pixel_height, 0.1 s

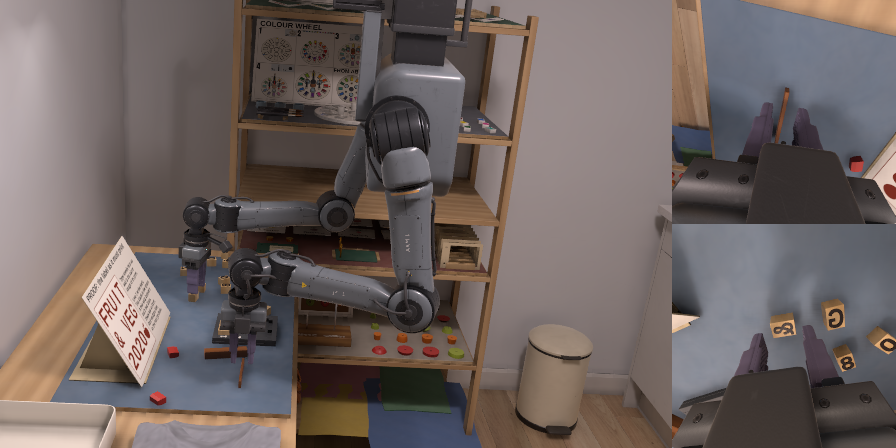R -314 862 1855, 0 100 0, 18 0 98, 42. L -141 832 1442, 0 100 0, -100 0 -4, 26. Base. Camera 920, 3 33 94, 100 -8 0

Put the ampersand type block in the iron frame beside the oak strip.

R195290041500500499500 L241355088 B500500500
